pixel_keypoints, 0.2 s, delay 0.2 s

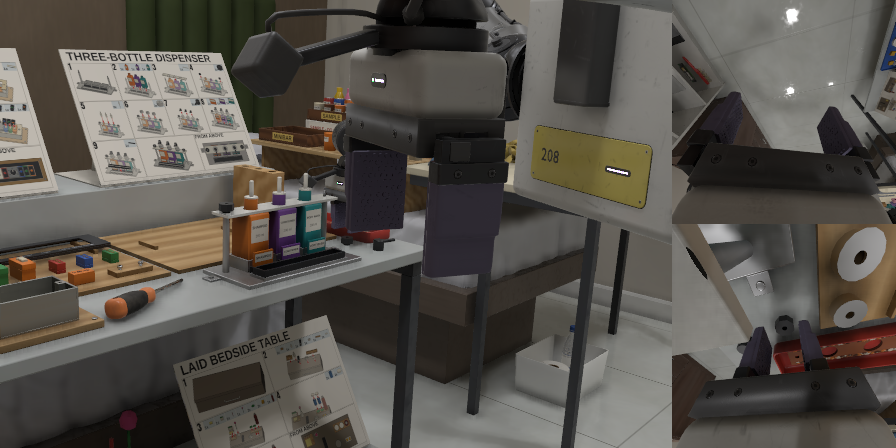R 24 0 1564, -4 97 23, -69 -19 69, 36. L 45 3 457, -4 97 23, -38 -23 90, 94. Base. Camera 400, 4 -97 -23

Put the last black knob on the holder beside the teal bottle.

R513423502520514502501505502 B500500500
